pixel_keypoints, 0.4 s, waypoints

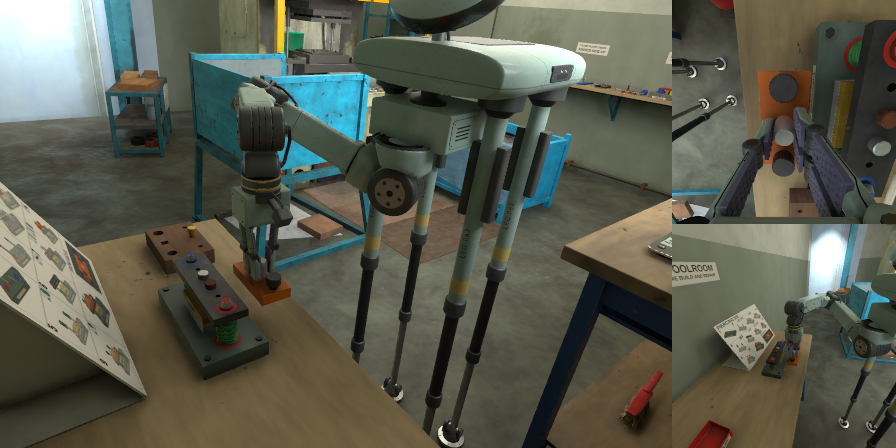R -134 72 791, -7 89 45, -81 21 -55, 21. Base. Camera 523, 7 -89 -44

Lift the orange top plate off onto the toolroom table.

R426504527434586522419594529 B500500500
